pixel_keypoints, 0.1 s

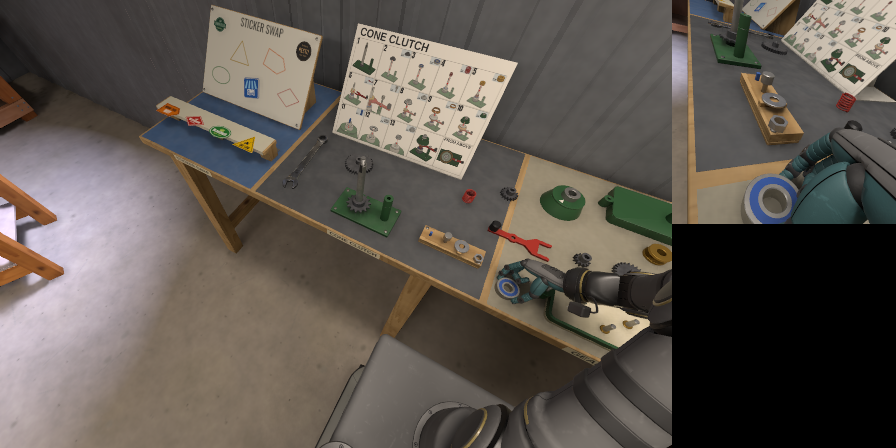R 381 140 659, -41 59 69, -26 -80 54, 28, tips 13 11 105, 13 65 105, 5 37 59. Base. Camera 1459, 0 -55 -83

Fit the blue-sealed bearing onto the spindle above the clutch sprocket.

R721550496675602502666581490t501514498i502485497m500500498 B500500500
